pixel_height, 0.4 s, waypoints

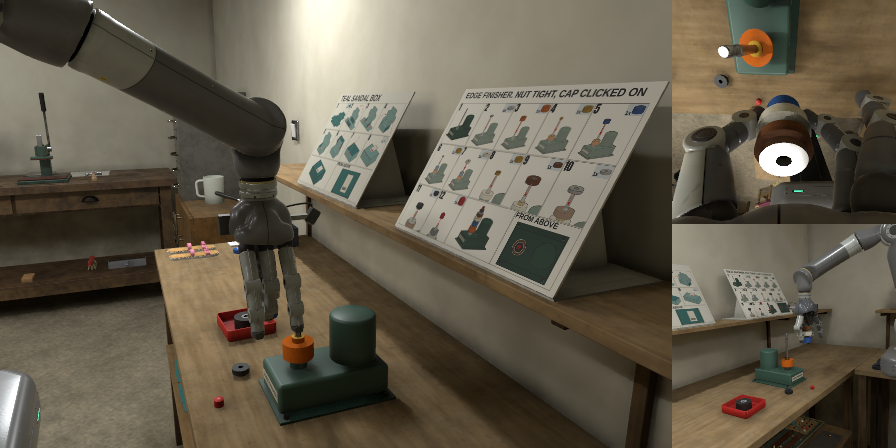R -122 322 814, 0 100 0, 35 0 -94, 42, tips 0 -34 176, 30 95 176, 0 31 178, -30 96 176. Camera 543, 0 23 97, 100 0 0

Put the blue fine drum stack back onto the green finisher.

R284258280500500500486t500515496i500500500m500478493r500499501
